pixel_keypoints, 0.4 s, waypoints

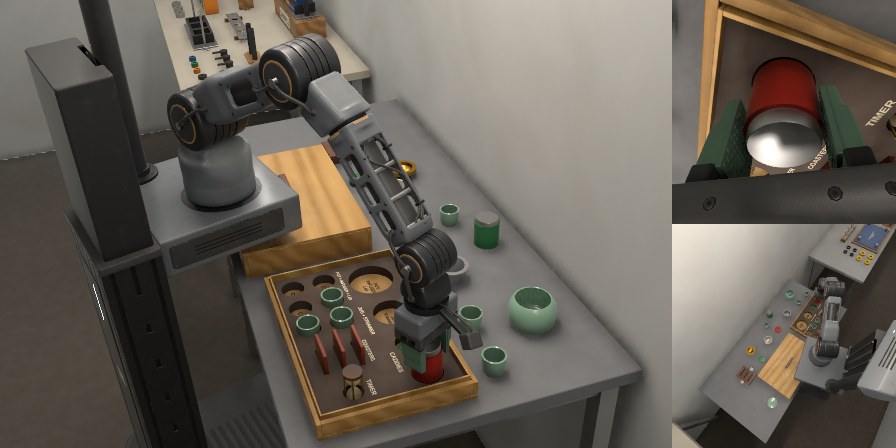R 147 207 1226, 7 83 55, -69 44 -57, 51. Base. Camera 1725, -7 -83 -55

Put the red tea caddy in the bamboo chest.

R588610505601680504576712506 B500500500
